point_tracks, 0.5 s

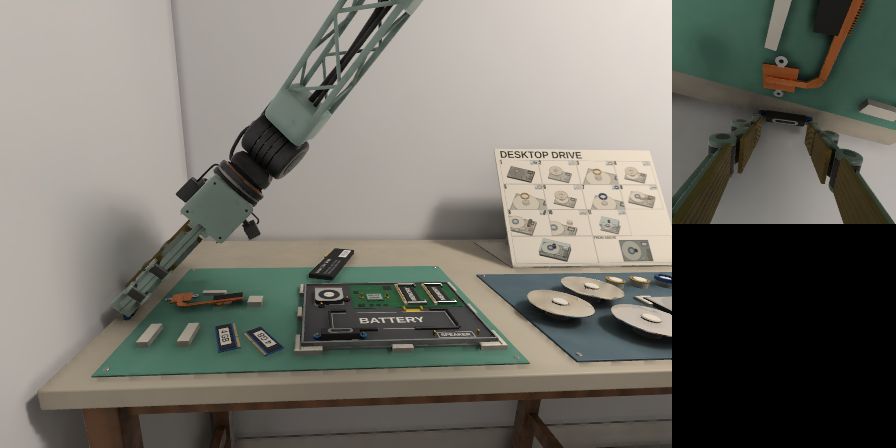R -337 111 578, -69 72 0, 26 25 -93, 63. Base. Camera 288, 1 -97 -25
0: (185.4, 237.4, 0.578)
1: (142.6, 278.7, 0.617)
2: (128.6, 299.6, 0.540)
base: (0.000, 0.000, 0.000)

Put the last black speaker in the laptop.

0: (185.3, 237.1, 0.578)
1: (141.4, 280.1, 0.609)
2: (130.1, 297.0, 0.547)
